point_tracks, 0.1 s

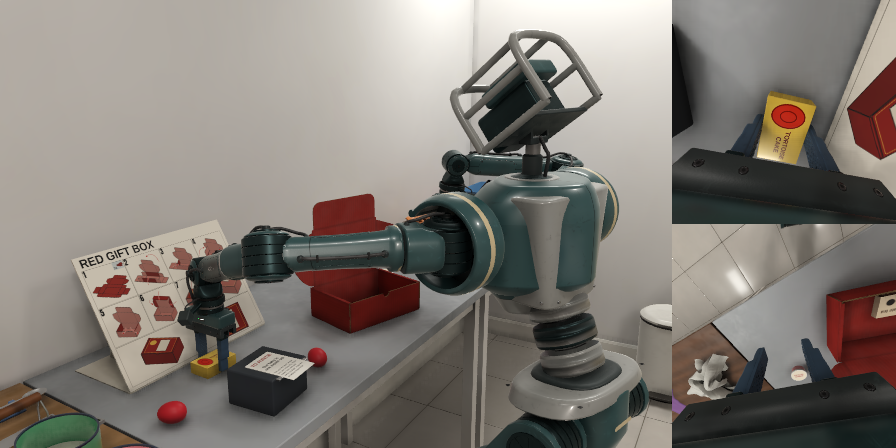R 306 32 1670, -7 94 34, -76 17 -62, 48. L -271 303 1314, 2 98 22, -81 -11 57, 53. Base. Camera 1390, -2 -97 -23
0: (449.8, 193.3, 1.630)
1: (452.0, 232.0, 1.692)
2: (436.3, 236.5, 1.649)
10: (208.4, 308.8, 1.288)
11: (200.7, 356.3, 1.335)
12: (223.9, 364.3, 1.293)
base: (0.000, 0.000, 0.000)

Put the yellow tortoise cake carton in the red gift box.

10: (208.5, 308.8, 1.288)
11: (201.4, 356.4, 1.334)
12: (223.3, 364.0, 1.294)
